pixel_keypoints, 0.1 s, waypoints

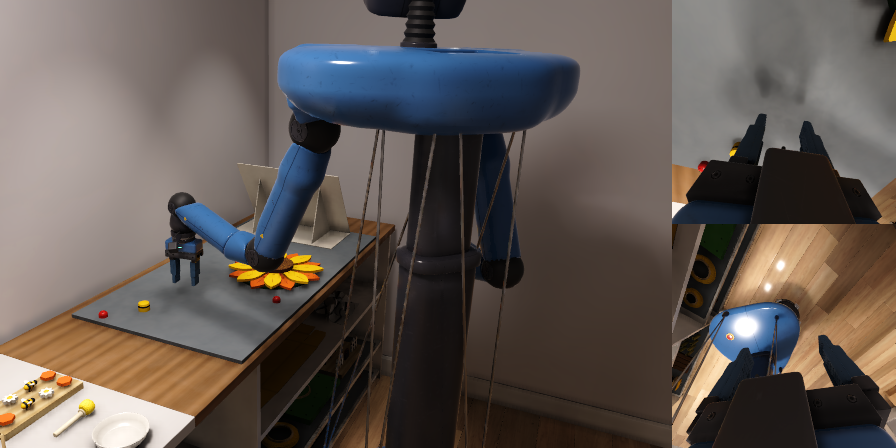R 266 223 1748, -4 95 32, 92 -10 39, 94. L -436 160 1685, -4 95 32, 97 12 -23, 49. Base. Camera 1527, 4 -95 -32

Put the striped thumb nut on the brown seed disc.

R590554500 L317533464333591475307594455 B501499500
